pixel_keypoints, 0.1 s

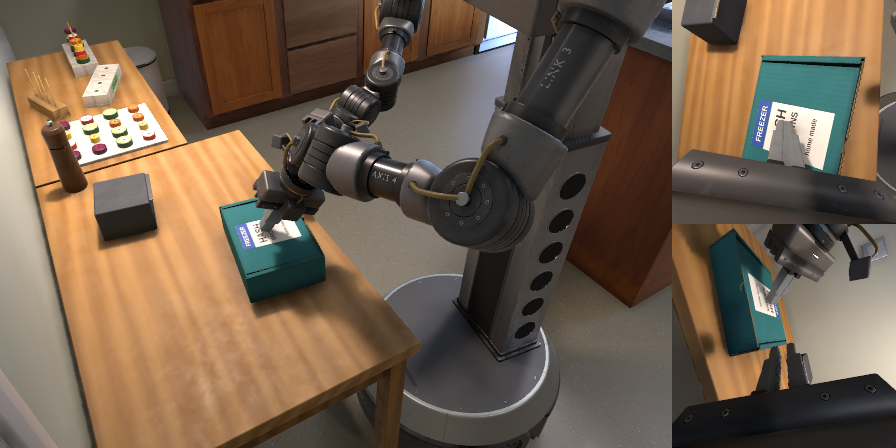R -87 -116 1062, -65 65 -40, -26 -68 -68, 10. L -126 0 972, -49 54 69, 85 11 52, 0. Base. Camera 707, -2 -76 -65

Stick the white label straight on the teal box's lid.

R492353508455411508451394509 L460439501437498501427496501 B500500500
